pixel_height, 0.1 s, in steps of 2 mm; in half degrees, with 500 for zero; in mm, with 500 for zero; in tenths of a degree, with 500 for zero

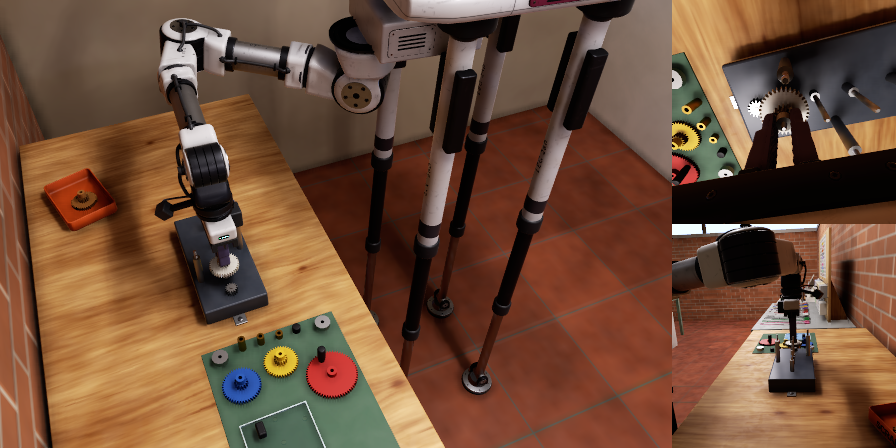R -207 893 763, 0 100 -1, -39 0 92, 15. Base. Camera 1850, 1 73 69, 100 -1 0

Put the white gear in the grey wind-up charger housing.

R222256476500500500485 B500500500
